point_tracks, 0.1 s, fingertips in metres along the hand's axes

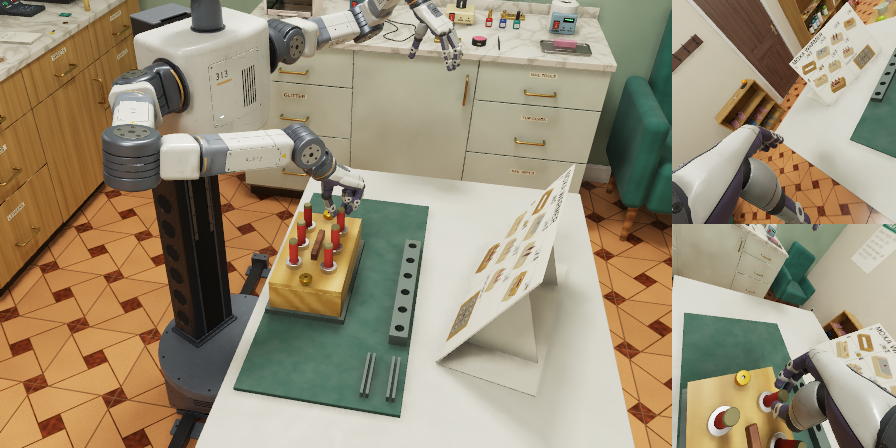R 10 -32 1418, -2 81 58, 83 -32 47, 16, tips 15 30 124, 24 61 125, 6 62 125, -10 41 56, -22 42 51. L 244 -419 1655, -2 81 58, -78 -37 50, 96, tips 15 12 123, 21 -106 124, 4 -106 125, -13 -107 122, -28 -104 102. Base. Camera 1810, 2 -81 -58
0: (340.7, 160.6, 1.349)
1: (332.5, 210.7, 1.410)
2: (346.1, 205.7, 1.427)
3 thumb: (0.015, 0.030, 0.124)
4 index: (0.024, 0.061, 0.125)
5 middle: (0.006, 0.062, 0.125)
6 ring: (-0.010, 0.041, 0.056)
7 little: (-0.022, 0.042, 0.051)
10: (435.4, 12.0, 1.585)
11: (411.2, 53.6, 1.684)
12: (450.2, 64.7, 1.626)
13 thumb: (0.015, 0.012, 0.123)
14 index: (0.021, -0.106, 0.124)
15 middle: (0.004, -0.106, 0.125)
16 ring: (-0.013, -0.107, 0.122)
17 little: (-0.028, -0.104, 0.102)
base: (0.000, 0.000, 0.000)

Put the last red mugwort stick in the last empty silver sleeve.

0: (340.0, 147.7, 1.332)
1: (324.3, 201.7, 1.384)
2: (352.8, 191.4, 1.419)
3 thumb: (0.015, 0.009, 0.124)
4 index: (0.024, 0.084, 0.125)
5 middle: (0.006, 0.085, 0.125)
6 ring: (-0.010, 0.040, 0.059)
7 little: (-0.022, 0.041, 0.054)
